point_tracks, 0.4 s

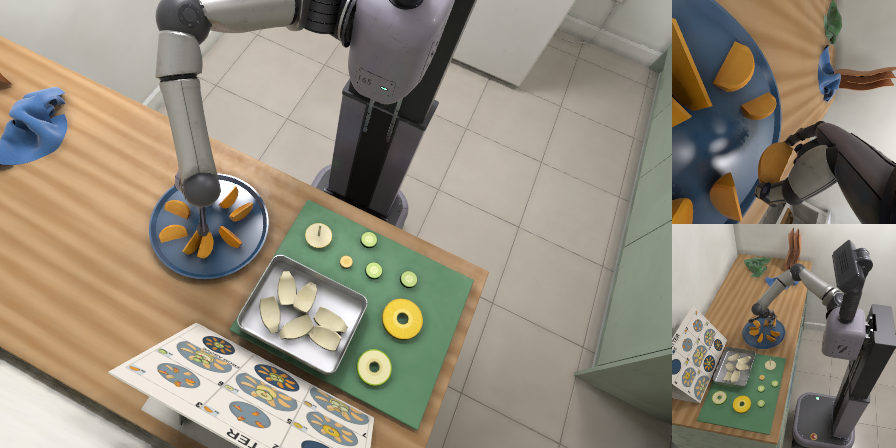R -303 -85 1063, 24 -1 97, -92 -31 23, 36, tips 13 6 104, 13 74 105, 5 37 54, -8 35 49. Base. Camera 1016, 10 -42 -90
0: (172.2, 181.5, 0.947)
1: (213.3, 189.3, 1.057)
2: (192.0, 182.2, 1.070)
3: (0.013, 0.006, 0.104)
4: (0.013, 0.074, 0.105)
5: (0.005, 0.037, 0.054)
6: (-0.008, 0.035, 0.049)
base: (0.000, 0.000, 0.000)

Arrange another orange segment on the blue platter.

0: (187.7, 169.9, 0.946)
1: (210.5, 182.0, 1.066)
2: (192.8, 186.8, 1.062)
3: (0.013, 0.014, 0.104)
4: (0.013, 0.066, 0.105)
6: (-0.009, 0.035, 0.049)
